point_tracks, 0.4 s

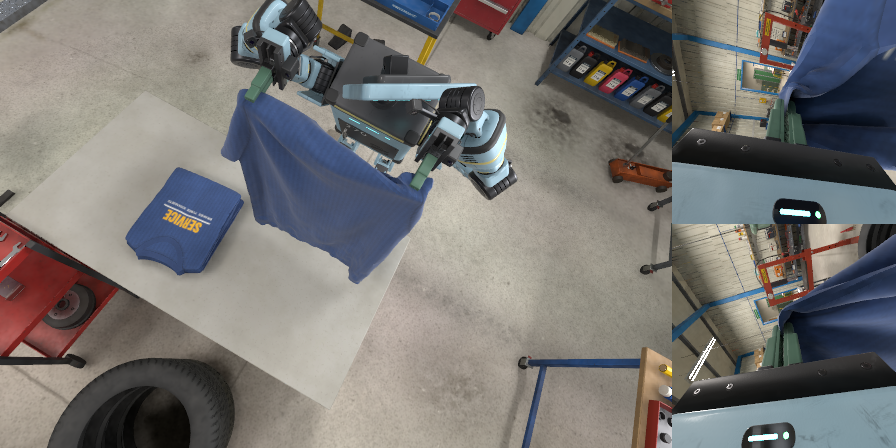R -165 -251 661, -44 87 -24, -7 24 97, 3. L 152 -76 637, -52 82 -25, -8 25 97, 3. Base. Camera 2043, 15 -38 -91
0: (280.3, 51.2, 0.690)
1: (250.5, 92.6, 0.650)
2: (252.5, 99.6, 0.672)
10: (442.1, 135.9, 0.667)
11: (413.0, 185.3, 0.648)
12: (416.7, 181.0, 0.626)
base: (0.000, 0.000, 0.000)

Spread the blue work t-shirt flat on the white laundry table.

0: (277.7, 54.5, 0.689)
1: (247.6, 96.1, 0.649)
2: (249.9, 103.4, 0.673)
10: (439.8, 139.5, 0.667)
11: (410.7, 189.1, 0.647)
12: (413.9, 185.4, 0.628)
base: (0.092, -0.007, -0.004)
